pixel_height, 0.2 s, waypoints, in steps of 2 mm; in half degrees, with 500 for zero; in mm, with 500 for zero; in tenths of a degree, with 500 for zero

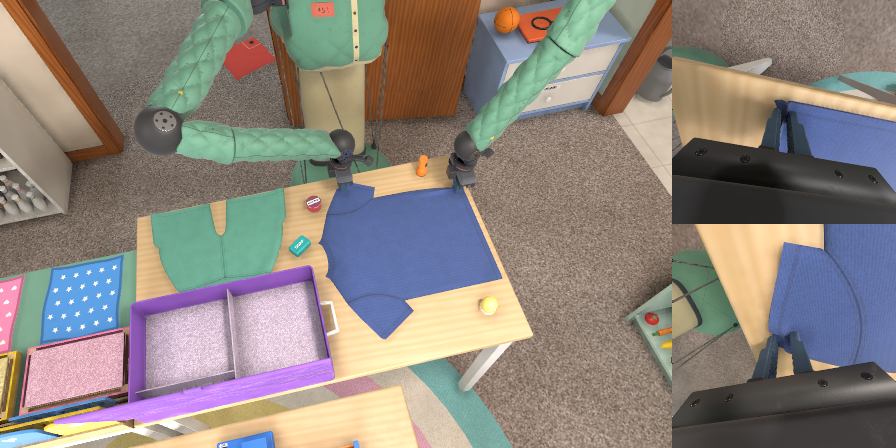R -43 1254 906, 0 100 0, 19 0 -98, 19. L 326 1254 884, 0 100 -1, 19 0 -98, 10. Base. Camera 2048, -5 85 52, 100 5 0

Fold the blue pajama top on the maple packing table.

R342186396499500500493 L456188395500500500495
